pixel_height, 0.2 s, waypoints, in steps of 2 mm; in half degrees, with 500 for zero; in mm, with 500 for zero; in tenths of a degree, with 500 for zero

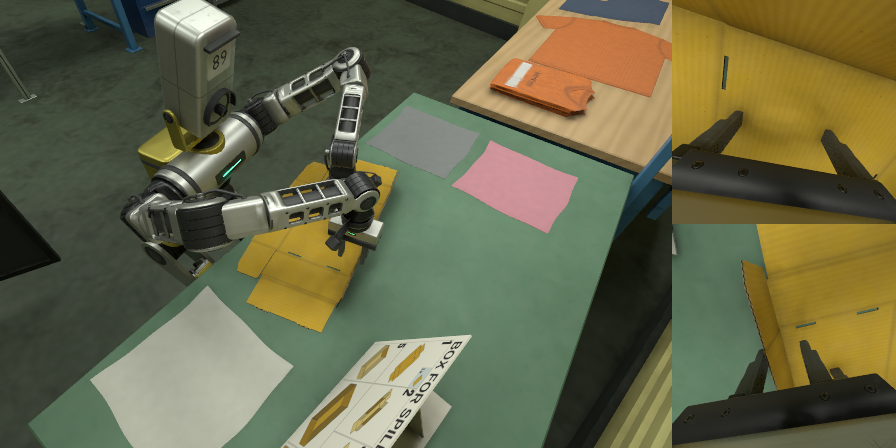R 52 730 534, -2 100 1, -93 -3 38, 44. L 30 788 717, 0 100 0, -33 0 -94, 110. Base. Camera 1622, 1 76 65, 100 -2 0

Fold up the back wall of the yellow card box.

R344251448500500500499 L341215411499500500501 B500500500
